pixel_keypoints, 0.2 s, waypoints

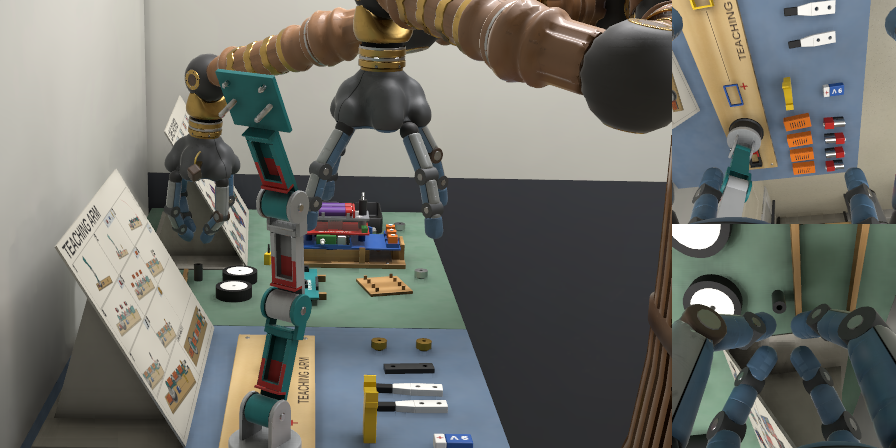R -250 9 2032, -11 93 35, -68 -33 65, 26, tips 0 -23 179, 22 0 179, 0 22 178, -22 0 178. L 54 -23 1463, -2 96 27, 79 -15 59, 195, tips 0 110 179, 110 0 179, 0 -110 179, -110 0 179. Base. Camera 652, 2 -96 -27

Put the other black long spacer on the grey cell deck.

R367427502369526503356514501t500500499i500500500m500500501r500500501 L543337500 B500500500
